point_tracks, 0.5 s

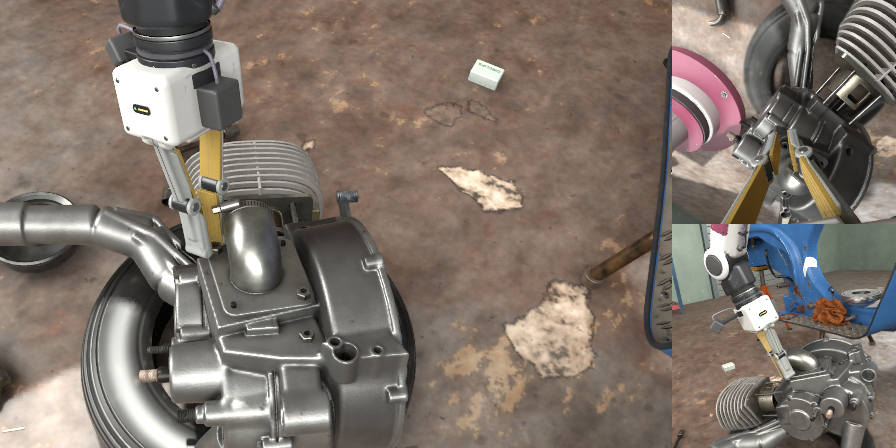R -126 8 672, 3 83 55, 51 -49 71, 13. Camera 871, 10 -60 -79
0: (186.5, 118.6, 0.606)
1: (194.3, 240.1, 0.661)
2: (216.0, 223.3, 0.684)

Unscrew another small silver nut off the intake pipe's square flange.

0: (172.9, 130.1, 0.590)
1: (202.6, 245.0, 0.656)
2: (201.9, 227.2, 0.676)
